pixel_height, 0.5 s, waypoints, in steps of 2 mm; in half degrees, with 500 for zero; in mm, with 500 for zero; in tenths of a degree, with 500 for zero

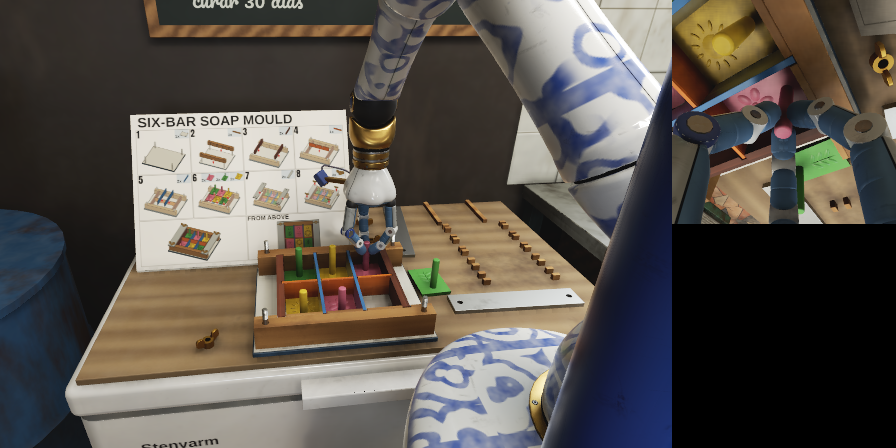R 58 400 686, -1 100 -7, 79 5 61, 6, tips 0 -11 145, 10 5 146, -9 5 145. Base. Camera 1336, 0 46 89, 100 -1 0

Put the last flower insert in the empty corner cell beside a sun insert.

R366245468500500500504t500498500i501501500m499501500 B500500500
